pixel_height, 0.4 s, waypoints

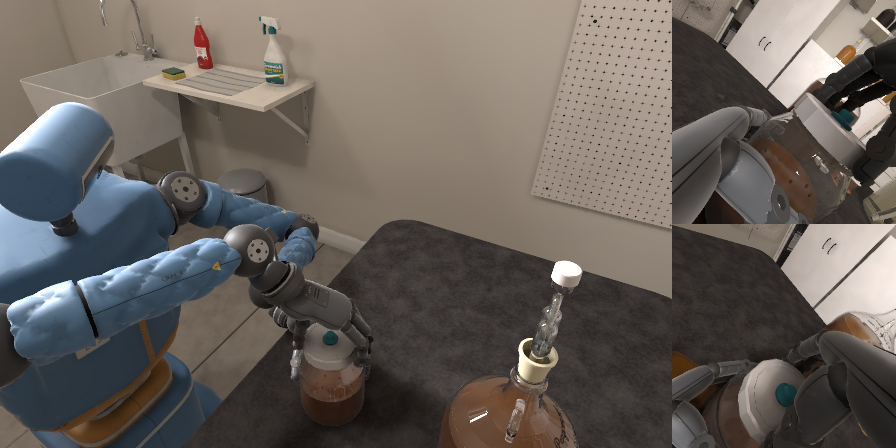R -20 569 486, 1 100 0, 99 -1 -11, 82, tips 12 -3 124, 28 96 126, 6 96 125, -17 94 121. L -24 645 491, 12 18 -98, -99 0 -13, 96, tips 16 9 122, 30 -112 119, 6 -110 123, -18 -109 120. Camera 722, -1 57 82, 100 2 0

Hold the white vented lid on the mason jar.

R330341152500500500485t521536500i496482501m497489500r500500500 L329368076500500500493t496479501i500520506m501514501r501512503
